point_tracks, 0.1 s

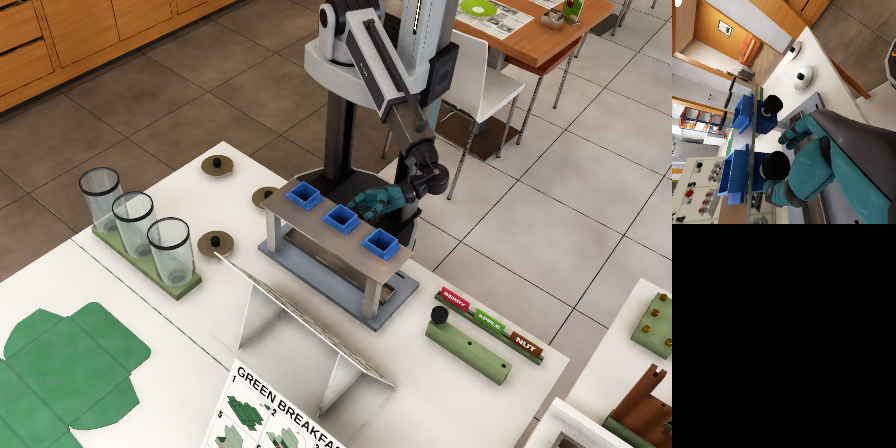R 54 -27 1590, -62 56 -55, -70 -9 70, 55, tips 15 11 122, 24 80 123, 7 81 123, -8 29 71, -18 31 64. Base. Camera 2067, 6 -68 -73
0: (383.2, 187.6, 1.656)
1: (366.9, 213.7, 1.564)
2: (345.6, 211.4, 1.617)
3: (0.015, 0.011, 0.122)
4: (0.024, 0.080, 0.123)
5: (0.007, 0.081, 0.123)
6: (-0.008, 0.029, 0.071)
7: (-0.018, 0.031, 0.064)
base: (0.000, 0.000, 0.000)

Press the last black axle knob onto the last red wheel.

0: (386.3, 184.8, 1.663)
1: (370.1, 210.6, 1.571)
2: (349.0, 208.4, 1.623)
3: (0.015, 0.013, 0.122)
4: (0.023, 0.081, 0.123)
5: (0.007, 0.082, 0.123)
6: (-0.009, 0.031, 0.076)
7: (-0.018, 0.032, 0.068)
